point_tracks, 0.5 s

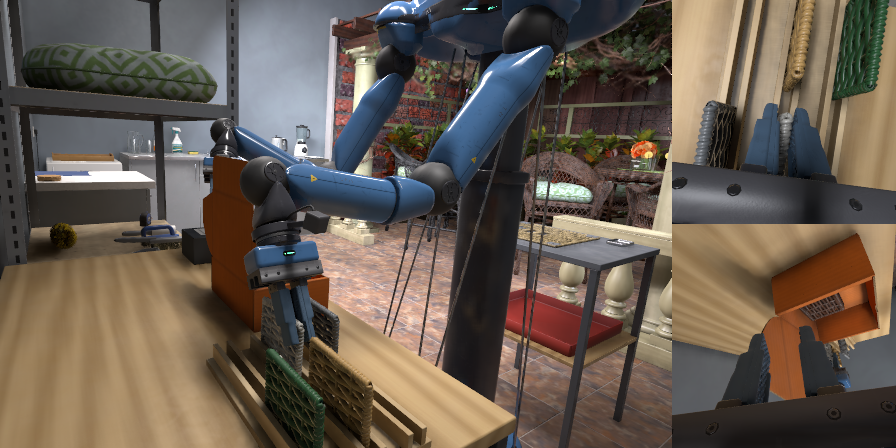R -276 -51 1008, 10 87 -48, 98 0 21, 30. L -51 149 560, 24 95 -22, -83 7 -56, 14. Base. Camera 346, 5 -98 -20
0: (222.7, 162.3, 1.065)
1: (210.8, 201.8, 1.003)
2: (232.0, 202.0, 1.013)
10: (279.1, 248.3, 0.587)
11: (285.9, 336.3, 0.551)
12: (308.2, 330.6, 0.570)
base: (0.000, 0.000, 0.000)

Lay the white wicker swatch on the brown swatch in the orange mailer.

0: (222.7, 162.3, 1.065)
1: (210.8, 201.8, 1.003)
2: (231.9, 202.1, 1.013)
10: (283.5, 207.6, 0.576)
11: (290.9, 294.2, 0.539)
12: (309.4, 291.3, 0.555)
